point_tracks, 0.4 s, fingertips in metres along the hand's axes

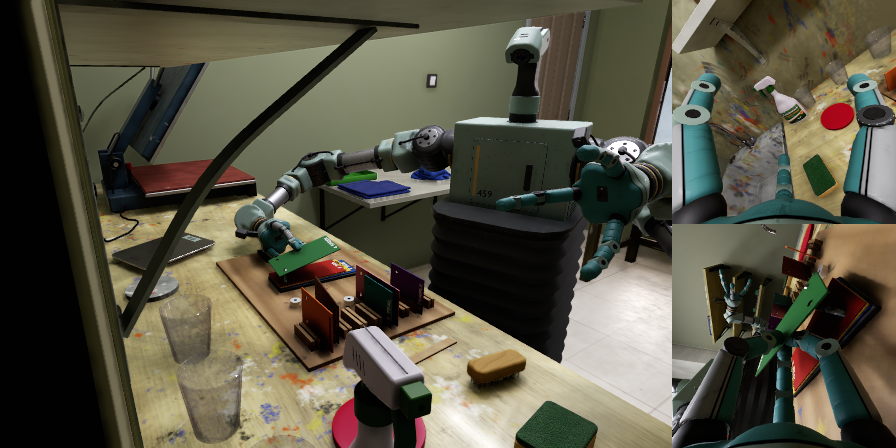R -90 63 988, 59 30 -75, 18 86 48, 0, tips 0 -9 146, 6 4 146, -5 4 146. L 279 -17 536, -88 24 -41, -45 -13 88, 142, tips 0 82 147, 71 -41 147, -71 -41 147. Base. Camera 445, -1 -95 -32
0: (271.3, 233.6, 1.078)
1: (295.1, 246.4, 0.983)
2: (297.0, 253.5, 0.993)
3 thumb: (0.000, -0.009, 0.146)
4 index: (0.006, 0.004, 0.146)
5 middle: (-0.005, 0.004, 0.146)
10: (614.7, 190.0, 0.586)
11: (505.1, 203.7, 0.608)
12: (624.3, 217.0, 0.465)
13 thumb: (0.000, 0.082, 0.147)
14 index: (0.071, -0.041, 0.147)
15 middle: (-0.071, -0.041, 0.147)
base: (0.000, 0.000, 0.000)

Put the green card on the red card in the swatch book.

0: (271.6, 236.6, 1.080)
1: (295.3, 250.7, 0.986)
2: (297.2, 258.0, 0.996)
3 thumb: (0.000, 0.004, 0.139)
4 index: (-0.010, -0.005, 0.135)
5 middle: (0.009, -0.005, 0.135)
10: (614.7, 190.2, 0.586)
11: (505.0, 203.7, 0.608)
12: (624.3, 217.1, 0.465)
